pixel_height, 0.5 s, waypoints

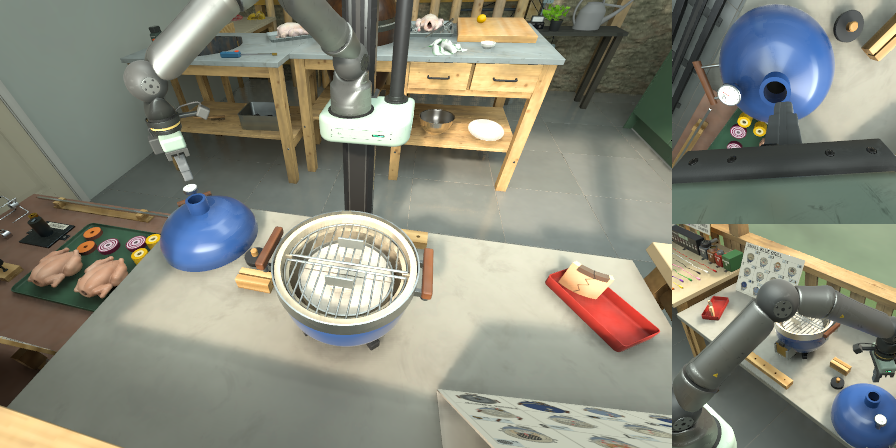R -393 418 651, 0 100 -1, 50 -1 -86, 0. Base. Camera 644, -3 68 73, 100 4 0

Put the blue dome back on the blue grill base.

R189186181501498500577
